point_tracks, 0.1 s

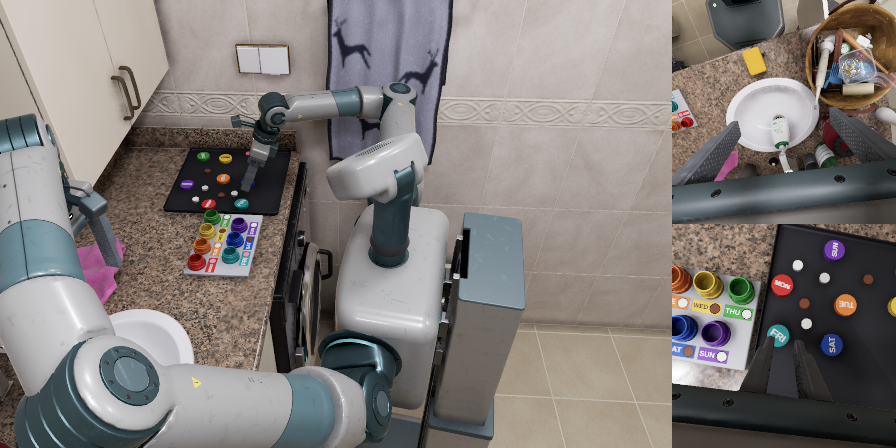R -256 -118 1558, -37 68 63, 4 -67 74, 28. L -370 102 812, 1 74 67, -22 66 -72, 128. Base. Camera 1918, -1 -74 -67
0: (257.9, 149.8, 1.482)
1: (244.6, 187.0, 1.540)
2: (247.2, 176.8, 1.576)
10: (59.5, 233.0, 0.732)
11: (58.9, 331.0, 0.759)
12: (113.1, 256.7, 0.866)
base: (0.000, 0.000, 0.000)

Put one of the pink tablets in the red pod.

0: (261.5, 140.4, 1.518)
1: (246.8, 172.3, 1.591)
2: (255.1, 163.5, 1.623)
10: (59.1, 233.3, 0.732)
11: (58.5, 331.2, 0.759)
12: (112.8, 256.9, 0.866)
